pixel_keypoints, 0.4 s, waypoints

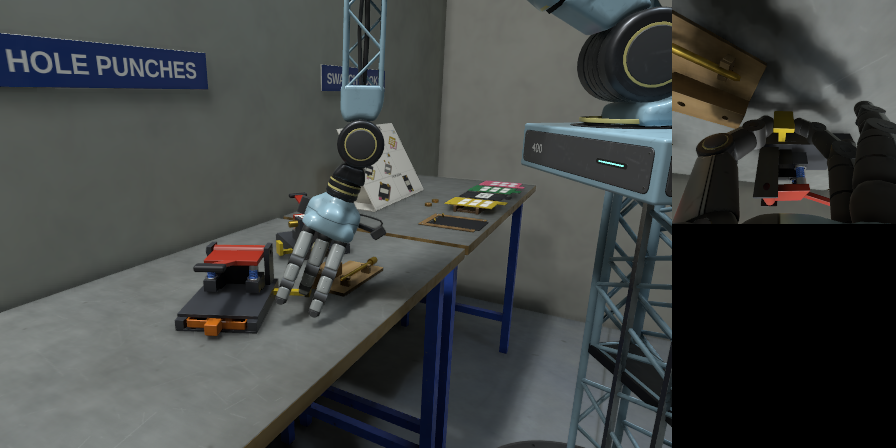R -54 108 880, -35 90 24, -8 23 -97, 21, tips 0 -24 175, 30 100 175, 0 20 177, -30 97 176. Base. Camera 378, -1 -96 -26

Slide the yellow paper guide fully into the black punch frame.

R479498502459579494456586510t500525490i500500500m500462481r500499500 B500500500
